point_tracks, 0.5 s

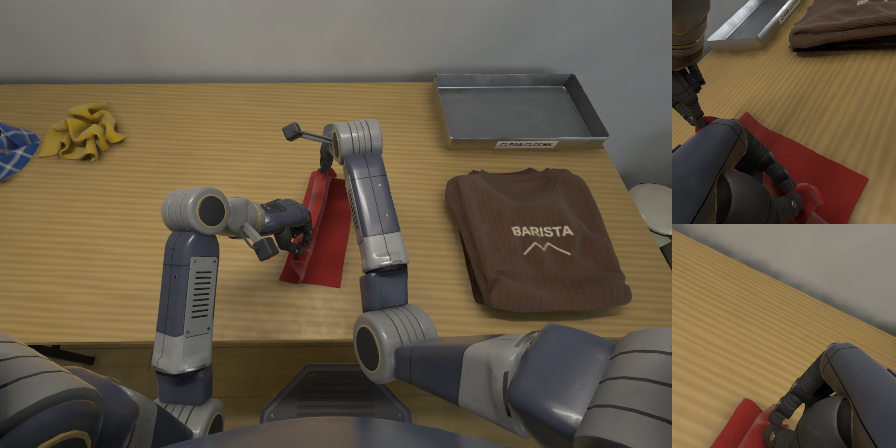R -26 -138 746, -25 45 86, 5 -88 47, 0, tips 16 31 124, 18 46 124, 7 45 63, -10 43 56, -22 42 51. L -66 44 642, 18 62 76, -67 65 -36, 0, tips 17 -38 124, 16 -54 126, 6 -45 63, -10 -43 56, -22 -41 51. Base. Head 0 60. Camera 1483, 0 -50 -87
0: (336.6, 124.6, 0.643)
1: (323.0, 165.4, 0.742)
2: (323.6, 158.4, 0.751)
3: (0.016, 0.031, 0.124)
4: (0.018, 0.046, 0.124)
5: (0.007, 0.045, 0.063)
6: (-0.010, 0.043, 0.056)
7: (-0.022, 0.042, 0.051)
10: (282.3, 204.9, 0.550)
11: (297.5, 249.1, 0.638)
12: (304.8, 242.2, 0.645)
13: (0.017, -0.038, 0.124)
14: (0.016, -0.054, 0.126)
15: (0.006, -0.045, 0.063)
16: (-0.010, -0.043, 0.056)
17: (-0.022, -0.041, 0.051)
base: (0.000, 0.000, 0.000)
head: (0.000, 1.050)

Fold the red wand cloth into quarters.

0: (324.7, 108.9, 0.614)
1: (312.2, 153.4, 0.713)
2: (313.0, 146.3, 0.722)
3: (0.021, 0.070, 0.105)
4: (0.026, 0.011, 0.100)
7: (-0.021, 0.041, 0.051)
10: (264.9, 191.0, 0.521)
11: (283.4, 239.3, 0.609)
12: (291.1, 232.2, 0.616)
13: (0.020, -0.073, 0.104)
14: (0.024, -0.017, 0.102)
17: (-0.021, -0.041, 0.051)
head: (-0.001, 1.051)
